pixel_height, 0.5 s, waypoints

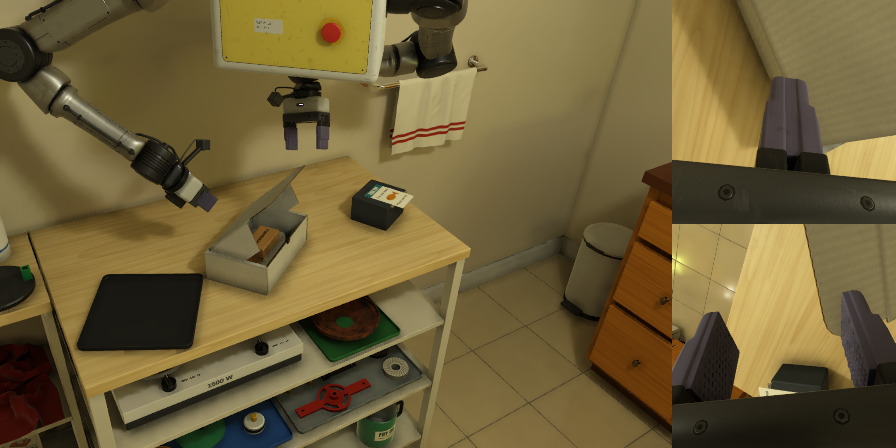R -35 609 1258, 6 88 -47, -87 27 41, 69. L -258 746 1210, 55 76 35, 62 -9 -78, 0. Base. Camera 912, 3 55 84, 100 -5 0

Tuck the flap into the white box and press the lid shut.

R312172281490491455525 L209222080491466521501 B500500500
